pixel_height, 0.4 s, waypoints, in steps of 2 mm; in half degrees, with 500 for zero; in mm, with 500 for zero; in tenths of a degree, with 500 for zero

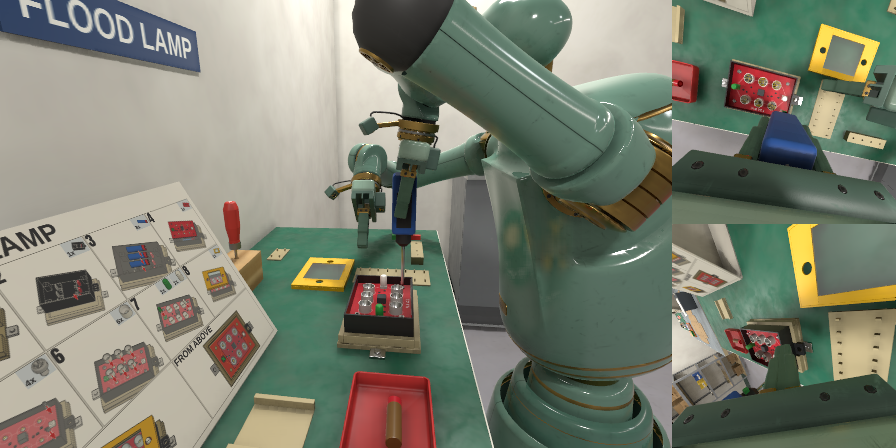R 48 254 755, -11 74 -66, 13 67 73, 0. L 113 160 664, -18 98 3, 16 0 99, 42. Base. Camera 1137, -1 27 96, 100 3 0

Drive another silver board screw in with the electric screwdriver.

R361241441500500500501 L400211484500500500490 B500500500
